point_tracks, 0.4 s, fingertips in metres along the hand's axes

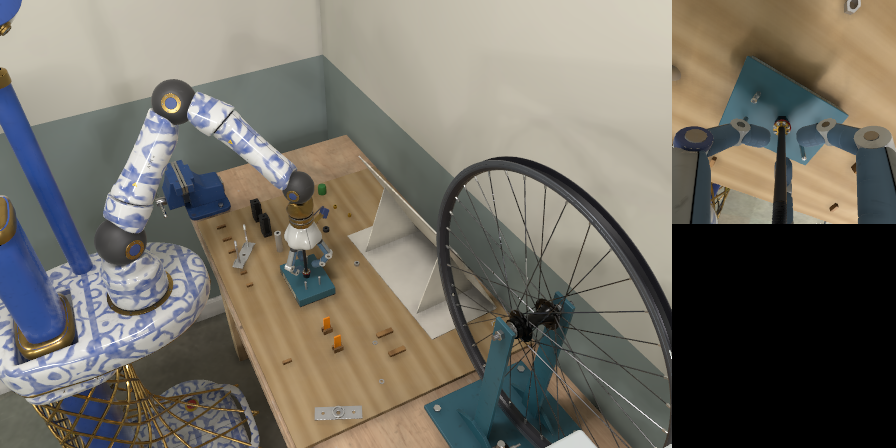R -77 107 1490, 4 76 65, 42 58 -70, 29, tips 0 -23 132, 20 11 133, -19 11 132. Base. Camera 1140, -4 -75 -66
0: (301.5, 229.6, 1.412)
1: (301.3, 258.8, 1.507)
2: (308.7, 270.9, 1.473)
3 thumb: (0.000, -0.023, 0.132)
4 index: (0.020, 0.011, 0.133)
5 middle: (-0.019, 0.011, 0.132)
base: (0.000, 0.000, 0.000)

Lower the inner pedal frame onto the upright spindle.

0: (300.6, 222.3, 1.398)
1: (300.8, 252.8, 1.491)
2: (307.6, 263.7, 1.460)
3 thumb: (0.000, -0.021, 0.132)
4 index: (0.017, 0.010, 0.132)
5 middle: (-0.017, 0.010, 0.132)
